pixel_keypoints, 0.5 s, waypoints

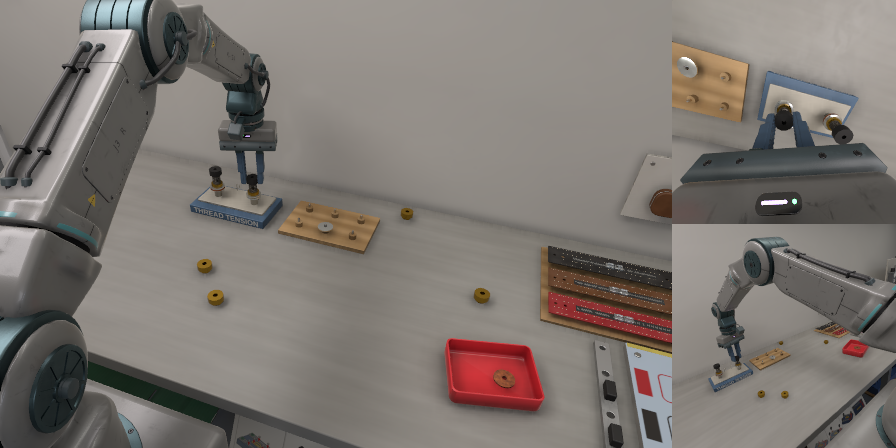R -179 -100 1025, -2 82 58, -100 -1 -3, 24. Base. Camera 1435, 3 -81 -58

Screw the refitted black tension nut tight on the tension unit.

R411351500430429501402429500 B500500500
